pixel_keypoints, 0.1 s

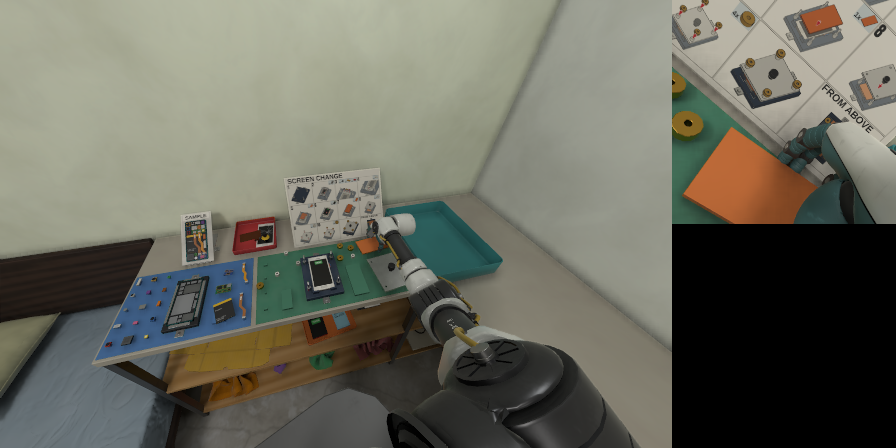R 164 79 944, -2 72 69, -34 -65 68, 68, tips 15 7 124, 24 89 125, 6 89 125, -10 40 62, -21 40 56. Base. Head -32 40. Camera 695, 1 -76 -66

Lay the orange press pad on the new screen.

R542496500542536505534518495t501513500i500494500m500493500r500501497l500500498 B500500500 E501500
